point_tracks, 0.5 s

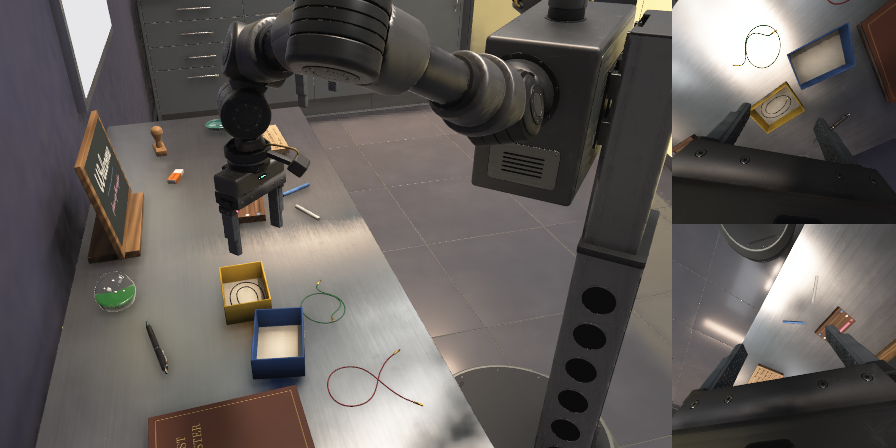R -38 -284 1294, 2 86 51, -52 45 -73, 110. L -128 14 957, 2 86 51, -57 43 -70, 89. Camera 666, -2 -86 -51
0: (315.4, 36.0, 1.232)
1: (333.1, 83.9, 1.341)
2: (300.9, 101.2, 1.246)
10: (248.3, 163.7, 0.896)
11: (232.1, 247.1, 0.919)
12: (277.2, 217.2, 0.995)

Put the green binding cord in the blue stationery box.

0: (315.5, 35.9, 1.232)
1: (333.2, 83.8, 1.341)
2: (301.0, 101.2, 1.246)
10: (295.1, 216.3, 0.937)
11: (289.2, 281.2, 0.992)
12: (308.6, 275.1, 1.005)
